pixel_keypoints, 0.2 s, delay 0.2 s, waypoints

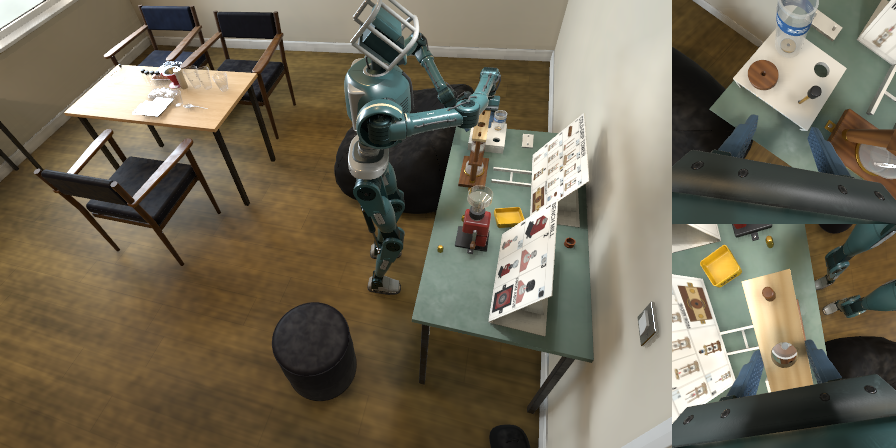R 625 -429 1817, 6 78 62, -94 -16 29, 57. L 636 -494 2093, 61 48 63, 9 75 -65, 70. Base. Camera 2224, -13 -64 -76

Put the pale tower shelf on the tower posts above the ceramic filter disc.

R648309501655352499632348502 L616326500629357502625343498
